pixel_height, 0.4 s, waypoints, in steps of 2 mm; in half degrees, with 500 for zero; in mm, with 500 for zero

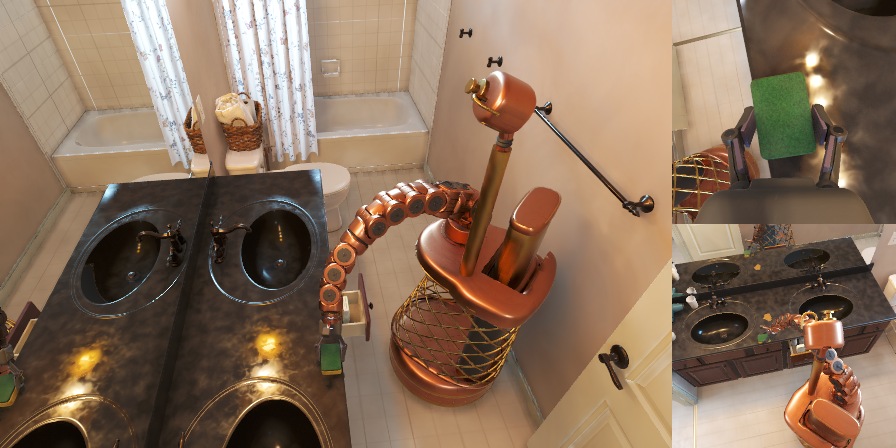R -45 1240 701, -2 81 -59, -100 3 8, 68. Camera 1445, -2 67 74, 100 2 0

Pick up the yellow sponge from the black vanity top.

R330356103500500500476
